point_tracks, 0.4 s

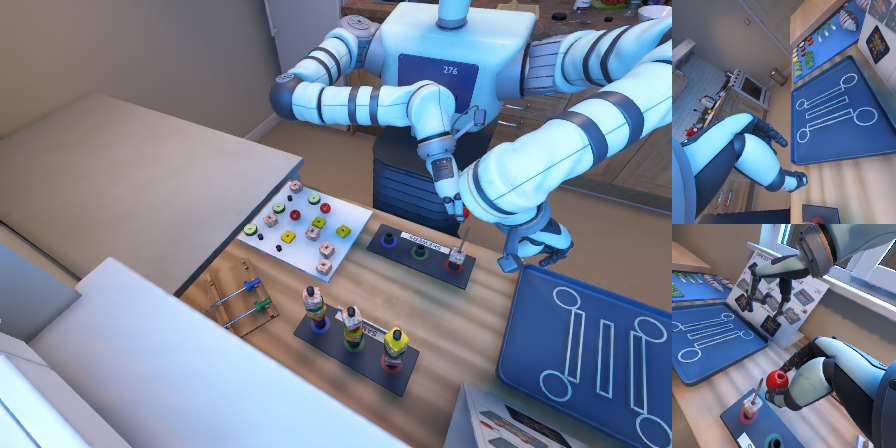R 235 -23 582, 48 63 62, -20 76 -62, 13, tips 12 22 105, 13 56 105, 6 38 53. L 300 62 484, 7 60 80, -100 8 3, 27, tips 13 -12 105, 12 -66 106, 6 -37 62. Base. Camera 634, -8 -63 -77
0: (442.9, 163.2, 0.508)
1: (459.2, 204.3, 0.592)
2: (460.0, 217.1, 0.572)
3: (0.012, 0.022, 0.105)
4: (0.013, 0.056, 0.105)
5: (0.006, 0.038, 0.053)
10: (566.7, 214.7, 0.388)
11: (511.3, 263.4, 0.485)
12: (541.8, 261.1, 0.483)
13: (0.013, -0.012, 0.105)
14: (0.012, -0.066, 0.106)
15: (0.006, -0.037, 0.062)
base: (0.000, 0.000, 0.000)

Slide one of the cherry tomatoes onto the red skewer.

0: (456.0, 168.8, 0.499)
1: (471.2, 212.0, 0.579)
2: (471.9, 220.1, 0.567)
3: (0.013, 0.030, 0.102)
4: (0.014, 0.049, 0.103)
10: (566.2, 214.4, 0.388)
11: (511.0, 263.2, 0.485)
12: (541.4, 260.9, 0.483)
15: (0.006, -0.037, 0.061)
